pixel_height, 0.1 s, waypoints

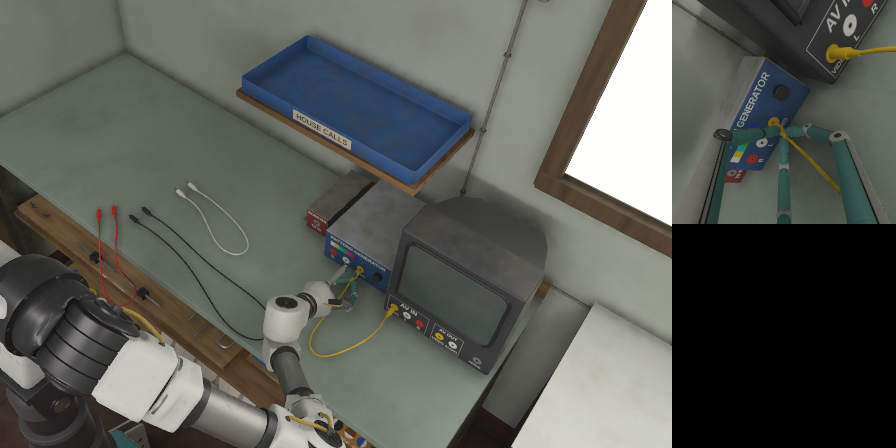R 138 1250 940, 54 45 71, -27 89 -36, 7, tips 0 -12 199, 7 5 198, -7 4 198. Base. Camera 1283, 6 74 67, 100 -8 0

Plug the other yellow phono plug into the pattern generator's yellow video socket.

R350279031500500500493t500510496i492495496m508496496 B500500500
